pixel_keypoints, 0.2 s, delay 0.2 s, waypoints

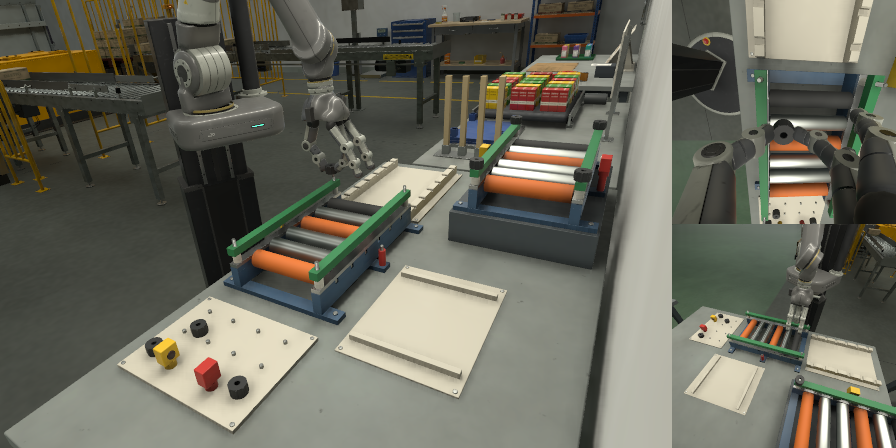R -13 -152 1103, 12 90 42, 83 13 -53, 21, tips 0 -24 175, 30 95 176, 0 21 176, -30 95 176. Base. Camera 538, -8 -89 -45

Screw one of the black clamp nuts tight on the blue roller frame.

R487327551489394546498396554t500520492i500501500m500471487r500501500
